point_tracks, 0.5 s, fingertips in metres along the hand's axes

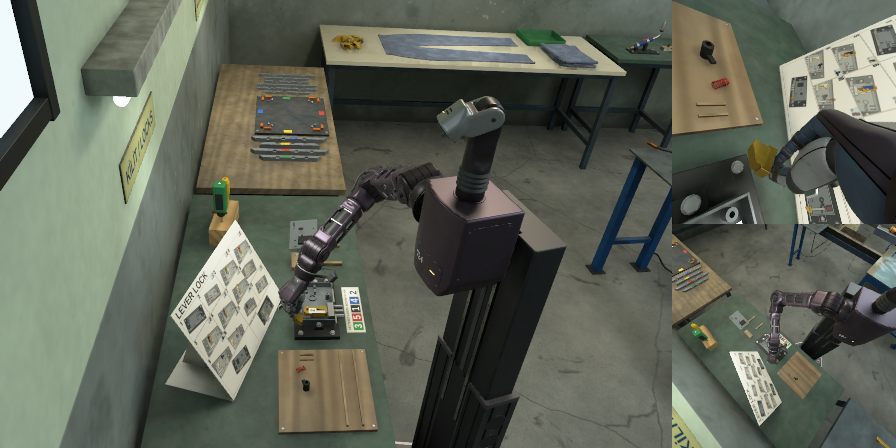R -120 259 1698, -2 79 62, -73 41 -54, 0, tips 12 31 104, 14 47 105, 5 37 53, -8 35 48, -18 34 43. Base. Camera 1270, 7 -81 -58
0: (292.2, 282.3, 1.625)
1: (296.0, 310.7, 1.704)
2: (290.7, 314.1, 1.693)
3 thumb: (0.012, 0.031, 0.104)
4 index: (0.014, 0.047, 0.105)
5 middle: (0.005, 0.037, 0.053)
6 ring: (-0.008, 0.035, 0.048)
7 little: (-0.018, 0.034, 0.043)
base: (0.000, 0.000, 0.000)

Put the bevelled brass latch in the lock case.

0: (297.0, 264.1, 1.690)
1: (299.2, 291.2, 1.772)
2: (295.6, 295.4, 1.758)
3 thumb: (0.015, 0.046, 0.099)
4 index: (0.016, 0.032, 0.099)
5 middle: (0.005, 0.038, 0.052)
6 ring: (-0.009, 0.035, 0.047)
7 little: (-0.018, 0.035, 0.043)
